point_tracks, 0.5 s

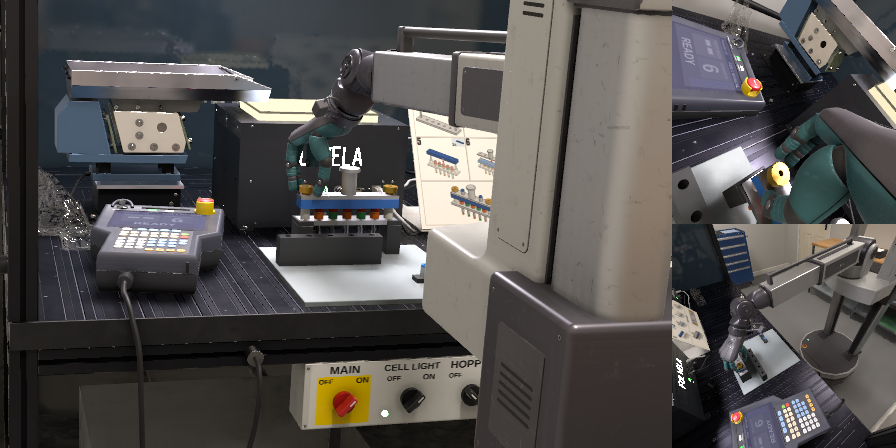R -49 -65 1888, -5 97 23, -70 -20 69, 36, tips 15 22 122, 23 73 123, 6 73 123, -8 31 78, -18 32 70. Base. Camera 509, 6 -97 -23
0: (309.4, 113.8, 1.860)
1: (317.5, 187.5, 1.869)
2: (295.0, 181.6, 1.908)
3: (0.015, 0.022, 0.122)
4: (0.023, 0.073, 0.123)
5: (0.006, 0.073, 0.123)
6: (-0.008, 0.031, 0.078)
7: (-0.018, 0.032, 0.070)
base: (0.000, 0.000, 0.000)

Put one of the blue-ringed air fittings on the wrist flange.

0: (309.5, 115.2, 1.861)
1: (315.2, 188.3, 1.873)
2: (297.3, 183.5, 1.904)
3: (0.015, 0.027, 0.122)
4: (0.023, 0.066, 0.123)
5: (0.006, 0.067, 0.123)
7: (-0.018, 0.032, 0.071)
